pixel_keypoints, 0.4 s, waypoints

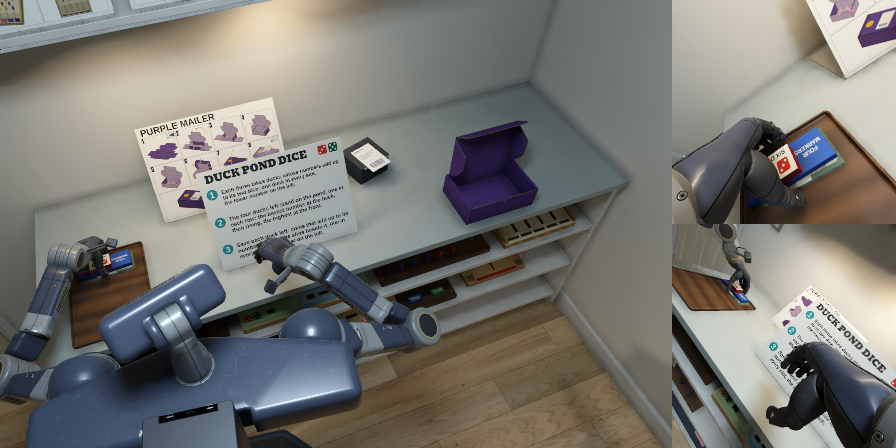R -168 116 1377, -16 49 86, -68 -68 26, 60, tips 15 9 124, 21 84 125, 4 84 125, -13 85 121, -27 87 109. L -670 112 1548, 10 58 81, 36 74 -57, 82, tips 15 2 124, 21 -95 126, 4 -96 125, -13 -96 122, -28 -96 106. Base. Camera 1290, -1 -64 -77

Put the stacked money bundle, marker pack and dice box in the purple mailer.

R437534500445584499423548501t500500500i500500500m500500500r500500500l500500500 L252526507273579508269542505t500500500i500500500m500500500r500500500l500500500 B500500500
